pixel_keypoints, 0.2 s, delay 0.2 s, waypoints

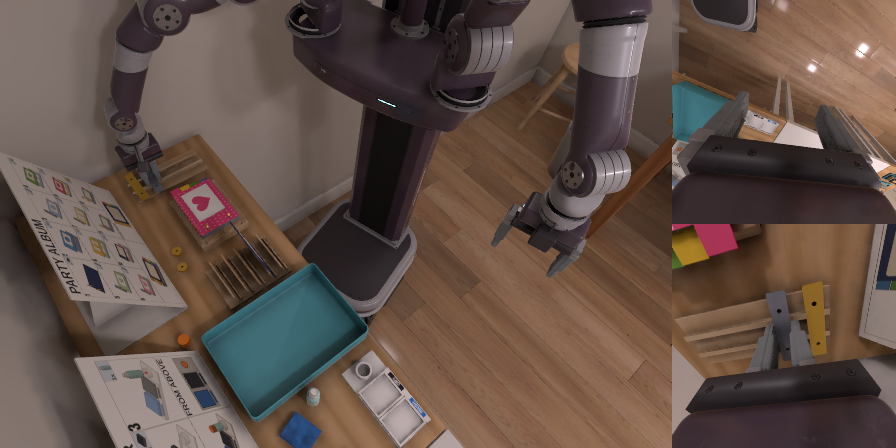R -498 -128 1175, -6 54 84, -80 48 -37, 21. L 336 51 774, -5 55 84, 82 50 -27, 94. Base. Camera 1765, 6 -55 -83

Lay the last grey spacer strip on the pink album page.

R300380499318425495311430502 L719484500718566500658517500 B500500500
